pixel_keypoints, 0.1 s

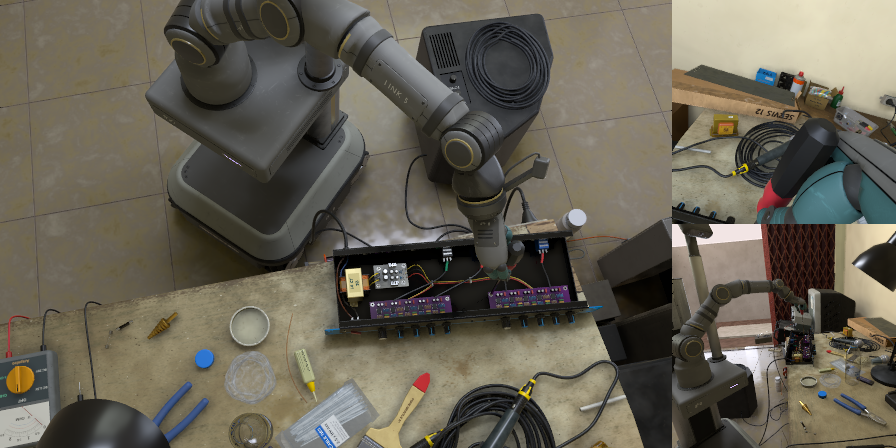R 252 58 918, 45 34 83, -17 94 -30, 7, tips 13 25 105, 13 52 105, 5 37 58. Camera 1806, 0 -30 -95

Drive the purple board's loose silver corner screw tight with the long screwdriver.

R648518500669542500668572499t503497499i499505500m500500499
